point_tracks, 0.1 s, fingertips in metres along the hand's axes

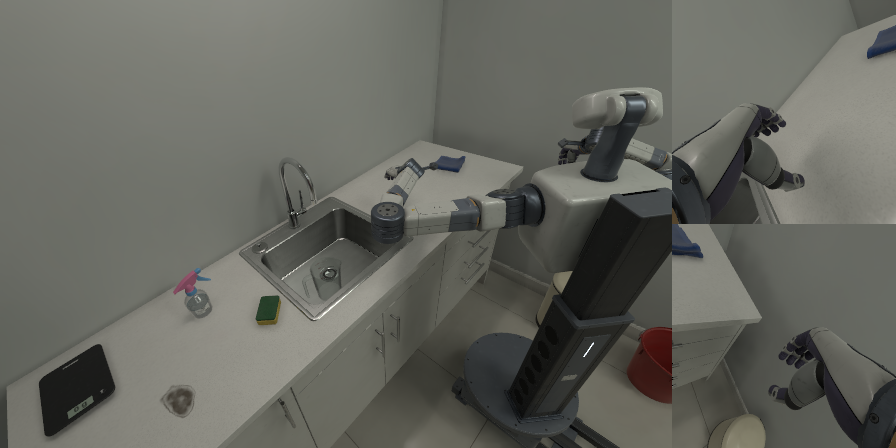R 950 -241 1299, 15 68 72, 16 -73 66, 42, tips 15 18 124, 21 75 125, 4 75 125, -12 76 122, -28 77 110. L 272 -170 1354, 5 56 83, 26 79 -55, 79, tips 15 0 124, 21 -94 125, 4 -94 125, -13 -95 122, -28 -96 107. Camera 1755, -12 -78 -61
0: (575.1, 139.8, 1.213)
1: (565.9, 169.6, 1.278)
2: (561.1, 160.5, 1.319)
3 thumb: (0.015, 0.018, 0.124)
4 index: (0.021, 0.075, 0.125)
5 middle: (0.004, 0.075, 0.125)
6 ring: (-0.012, 0.076, 0.122)
7 little: (-0.028, 0.077, 0.110)
10: (401.2, 163.9, 1.254)
11: (402.2, 192.2, 1.326)
12: (393.7, 175.6, 1.381)
13 thumb: (0.015, 0.000, 0.124)
14 index: (0.021, -0.094, 0.125)
15 middle: (0.004, -0.094, 0.125)
16 ring: (-0.013, -0.095, 0.122)
17 little: (-0.028, -0.096, 0.107)

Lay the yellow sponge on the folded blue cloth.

0: (575.2, 139.8, 1.213)
1: (565.9, 169.6, 1.278)
2: (561.2, 160.5, 1.319)
7 little: (-0.028, 0.078, 0.110)
10: (391.1, 171.4, 1.219)
11: (393.3, 200.7, 1.288)
12: (381.7, 183.3, 1.346)
13 thumb: (0.015, 0.003, 0.124)
14 index: (0.021, -0.097, 0.125)
15 middle: (0.004, -0.098, 0.125)
16 ring: (-0.013, -0.097, 0.122)
17 little: (-0.028, -0.097, 0.106)
